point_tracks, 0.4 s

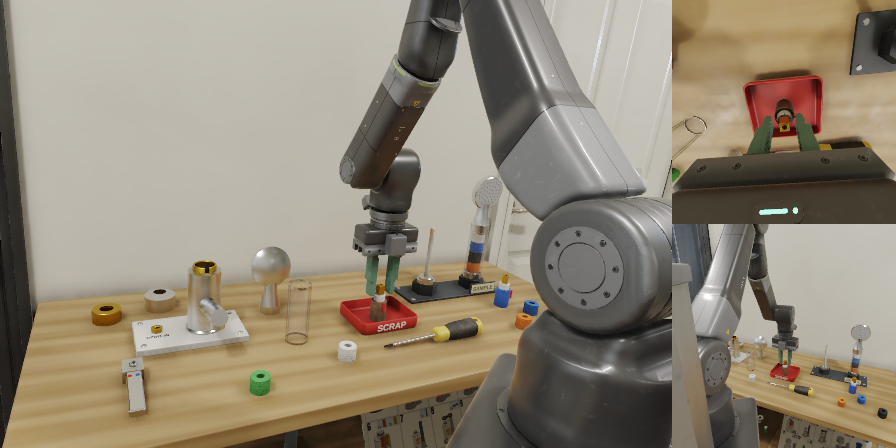R 83 119 906, -8 96 27, 90 -4 43, 30. Base. Camera 415, 8 -96 -26
0: (386.3, 225.0, 0.874)
1: (367.6, 287.8, 0.895)
2: (390.6, 285.1, 0.916)
base: (0.000, 0.000, 0.000)

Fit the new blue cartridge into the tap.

0: (387.7, 219.3, 0.871)
1: (368.6, 282.3, 0.893)
2: (391.6, 279.9, 0.914)
